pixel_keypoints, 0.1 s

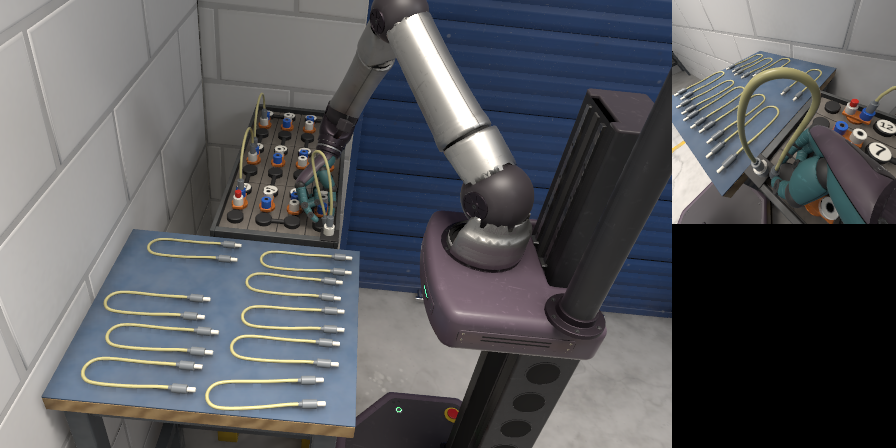R -31 -22 1254, 28 96 7, -94 29 -18, 11, tips 15 28 124, 15 65 126, 6 43 74, -10 40 66, -21 39 59. Base. Camera 792, 9 -79 -61

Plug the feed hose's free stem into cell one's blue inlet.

R470412498493486499480492499t499499500i500500499m500500500r500499500l500500500
